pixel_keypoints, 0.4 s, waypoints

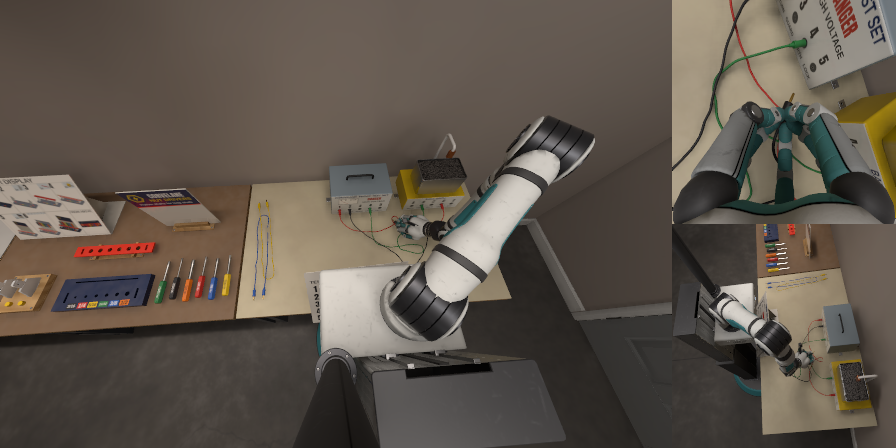R 290 2 1009, -46 -12 88, 86 -32 40, 7, tips 0 -10 145, 10 -3 145, 6 9 145, -6 11 146, -12 -6 146. Base. Camera 1792, 0 -45 -89

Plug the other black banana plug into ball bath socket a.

R587507511572495522574495514t500503498i495502497m497496497r503493496l506504496 B500500500
